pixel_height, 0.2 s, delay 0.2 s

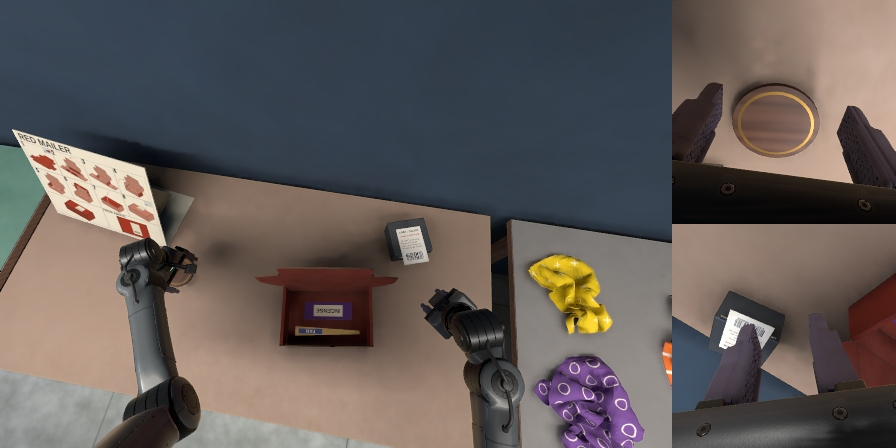R 241 767 92, -4 93 36, -71 22 -67, 40. L -459 901 191, 0 100 0, -36 0 -93, 94. Base. Head 0 69. Camera 963, 0 93 36, 100 0 0

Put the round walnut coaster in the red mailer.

R433301196 L185274036
